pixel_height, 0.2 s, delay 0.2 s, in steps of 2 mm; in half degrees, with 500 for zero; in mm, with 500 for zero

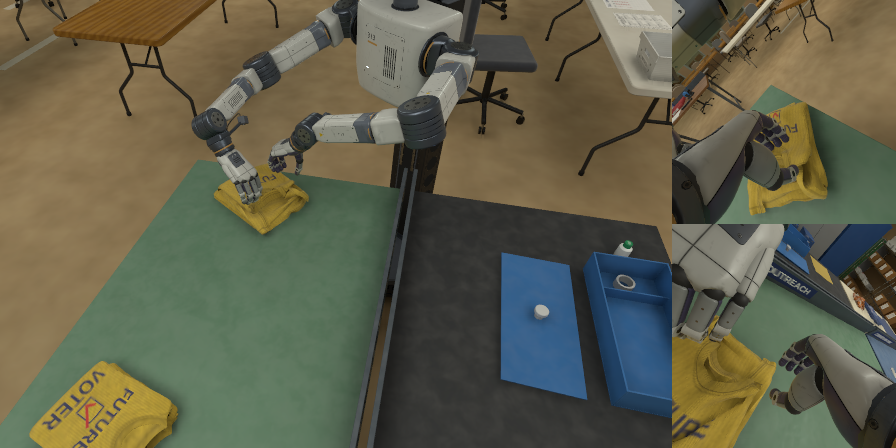R -261 846 962, -3 100 -1, 77 2 -63, 38, tips 15 21 124, 21 73 125, 4 73 125, -13 73 122, -27 76 109. L -148 846 1075, -1 100 4, 83 3 -55, 38, tips 15 -20 124, 21 -73 125, 4 -73 125, -12 -74 122, -28 -76 109. Camera 1769, 0 71 70, 100 0 0

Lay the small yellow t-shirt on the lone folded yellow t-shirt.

R246190461501500498500t500500500i500500500m500500500r500500500l500500500 L288167461496510499499t500500500l500500500
